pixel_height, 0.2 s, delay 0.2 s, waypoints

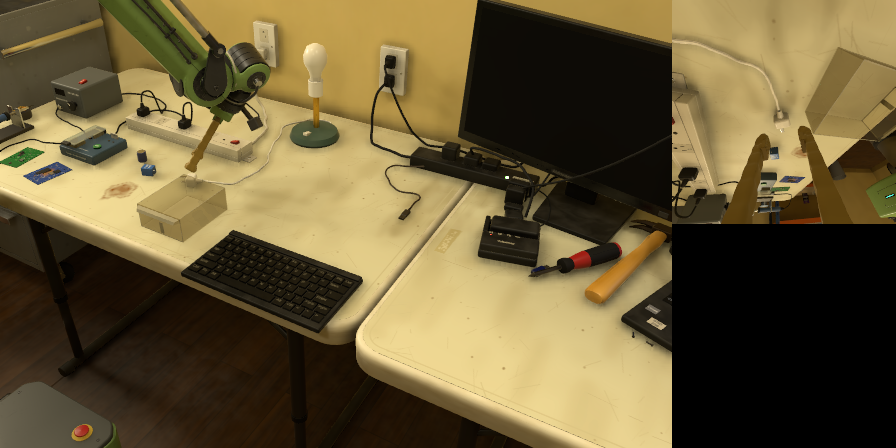R -314 680 1258, -52 85 5, -8 1 -100, 44. Camera 751, 0 56 83, 100 0 0

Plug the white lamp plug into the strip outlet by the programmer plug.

R194165050500499500497
